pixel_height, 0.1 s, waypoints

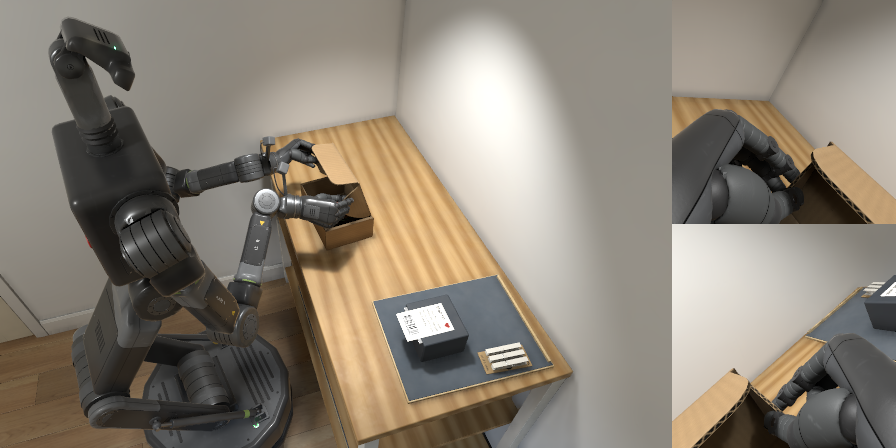R 17 880 940, 65 38 66, 74 -11 -67, 0, tips 17 40 125, 17 54 126, 6 45 63, -10 43 55, -22 41 51. L -56 878 1120, 93 38 -1, -5 11 -99, 0, tips 17 -40 124, 22 -57 127, 4 -53 126, -12 -49 121, -28 -50 109. Base. Camera 1048, -1 72 70, 100 1 0

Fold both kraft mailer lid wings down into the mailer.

R341205150503498490500t500515495i502483493m500500500r500500500l501499501 L317164152505503490499t497488495i499511496m500503499r500500500l500499500 B500499500
